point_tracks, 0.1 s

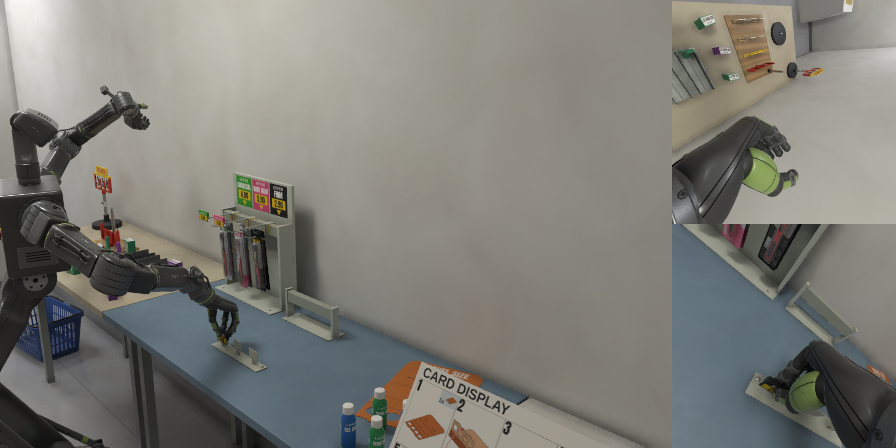R -341 324 1950, 2 97 26, 75 -18 63, 3, tips 15 34 125, 21 51 126, 4 53 124, -13 52 122, -28 50 109. L -747 -434 2501, 32 -38 87, 47 -73 -50, 28, tips 15 -25 124, 21 -68 125, 4 -68 125, -13 -69 121, -27 -70 110. Base. Camera 863, -1 -97 -26
0: (219.5, 293.1, 1.920)
1: (218.9, 331.5, 1.943)
2: (225.4, 329.3, 1.958)
3: (0.015, 0.034, 0.125)
4: (0.021, 0.051, 0.126)
5: (0.004, 0.053, 0.124)
6: (-0.013, 0.052, 0.122)
7: (-0.028, 0.050, 0.109)
10: (123.4, 118.5, 2.397)
11: (144.2, 105.9, 2.489)
12: (140.2, 116.0, 2.513)
13: (0.015, -0.025, 0.124)
14: (0.021, -0.068, 0.125)
15: (0.004, -0.068, 0.125)
16: (-0.013, -0.069, 0.121)
17: (-0.027, -0.070, 0.110)
base: (0.000, 0.000, 0.000)

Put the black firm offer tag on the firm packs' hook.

0: (219.0, 290.1, 1.916)
1: (218.8, 328.4, 1.941)
2: (224.5, 326.5, 1.953)
3: (0.016, 0.048, 0.121)
4: (0.021, 0.047, 0.124)
5: (0.004, 0.052, 0.124)
6: (-0.013, 0.047, 0.121)
14: (0.021, -0.069, 0.125)
17: (-0.027, -0.071, 0.110)
